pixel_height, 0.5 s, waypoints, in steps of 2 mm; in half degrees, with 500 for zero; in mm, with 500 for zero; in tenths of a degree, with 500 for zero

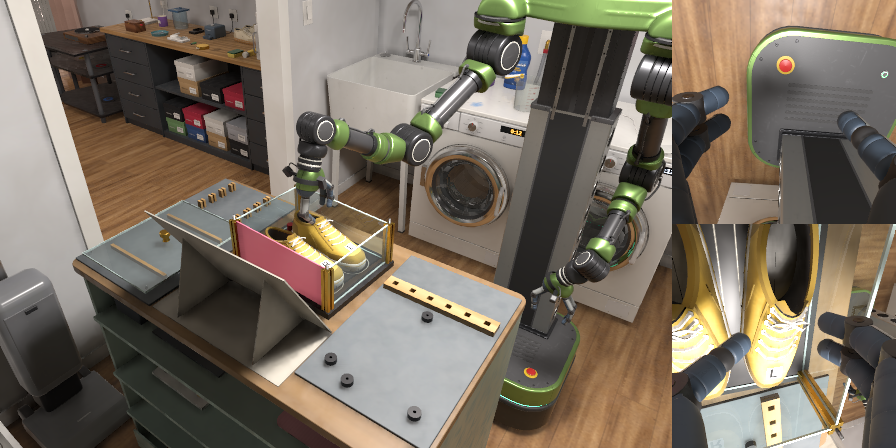R -46 727 1163, 17 95 26, 50 -31 81, 51, tips 0 -35 145, 12 34 147, -12 34 147. L 697 1162 1234, 1 100 0, -81 1 59, 83, tips 0 51 145, 12 -49 147, -12 -50 146. Base. Camera 1748, 0 55 83, 100 0 0

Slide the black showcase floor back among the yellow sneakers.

R319209512500500500499t500500500i500500500m500500500 L549312293500500500501t500500500i500500500m500500500 B512447500
